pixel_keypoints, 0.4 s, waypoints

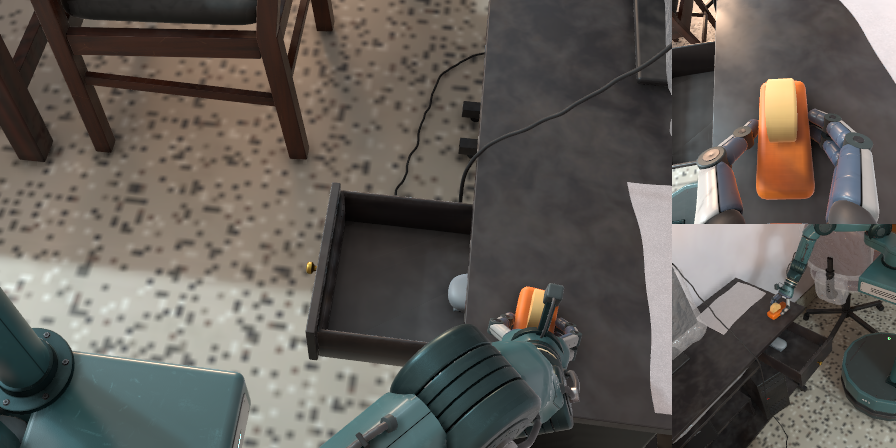R 248 128 1095, 21 -23 95, 96 22 -16, 46, tips 0 -31 122, 10 30 123, -10 30 123. Camera 1138, -3 -52 -85

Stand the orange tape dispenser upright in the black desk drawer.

R695698495676638494715653497t500531489i500476494m500472492
